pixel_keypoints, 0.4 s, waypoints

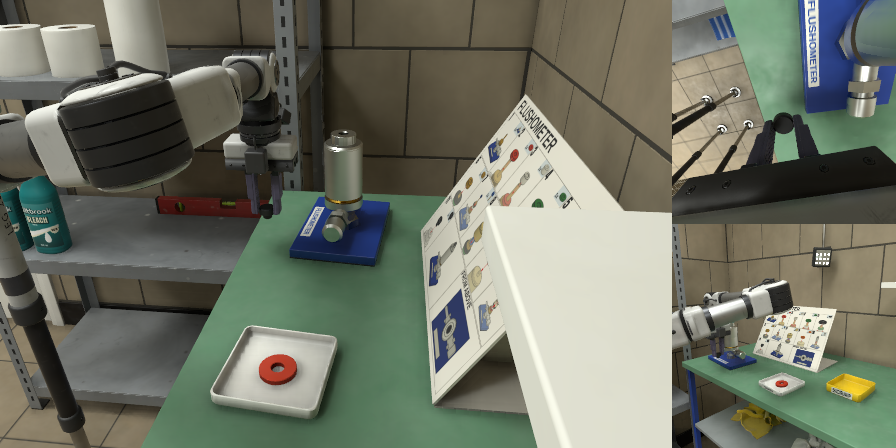R -119 -31 881, 2 88 47, 99 4 -11, 26. Base. Camera 477, -1 -88 -47

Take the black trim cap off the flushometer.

R424427533420520531440521532 B500500500
